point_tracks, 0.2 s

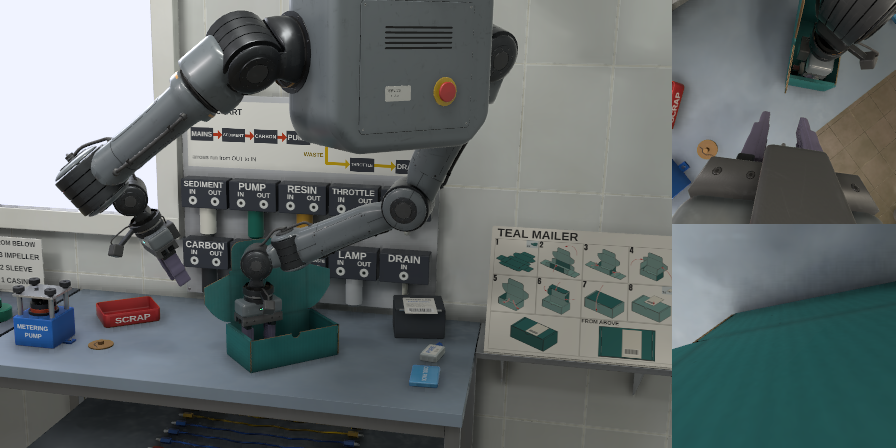R -172 284 1919, -1 97 23, 86 -11 49, 39. L -338 110 1846, 40 81 44, 51 20 -84, 40. Base. Camera 731, 1 -97 -23
0: (257.3, 299.1, 1.892)
1: (245.8, 352.8, 1.904)
2: (269.9, 348.0, 1.934)
10: (150.0, 229.4, 1.794)
11: (182.4, 278.1, 1.821)
12: (172.5, 271.0, 1.871)
base: (0.000, 0.000, 0.000)

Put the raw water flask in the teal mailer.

0: (257.2, 298.9, 1.891)
1: (242.6, 353.3, 1.901)
2: (272.8, 347.2, 1.937)
10: (149.9, 229.3, 1.794)
11: (182.3, 278.0, 1.821)
12: (172.4, 270.9, 1.871)
